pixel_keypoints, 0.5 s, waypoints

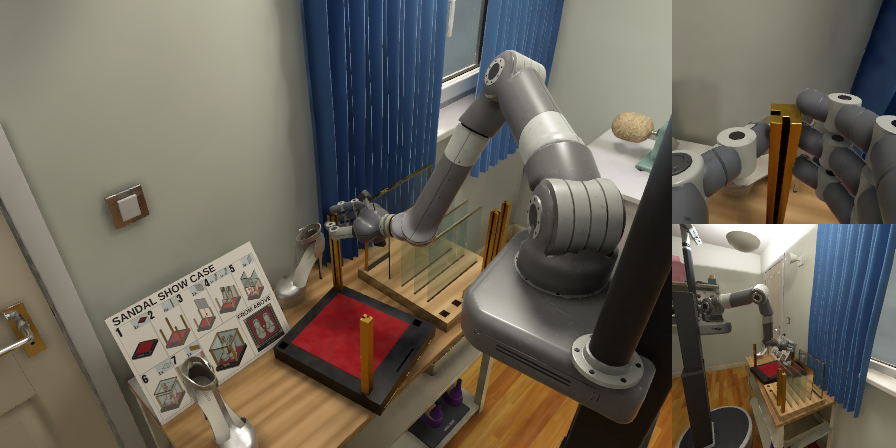R -1 -5 1430, -74 -5 67, 60 -50 63, 16, tips 0 -21 176, 30 18 178, 0 18 178, -30 18 178. Base. Camera 1814, -4 -82 -57

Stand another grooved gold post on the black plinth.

R532506506497504509502499502t500521491i500489496m500487496r500490496 B500500500
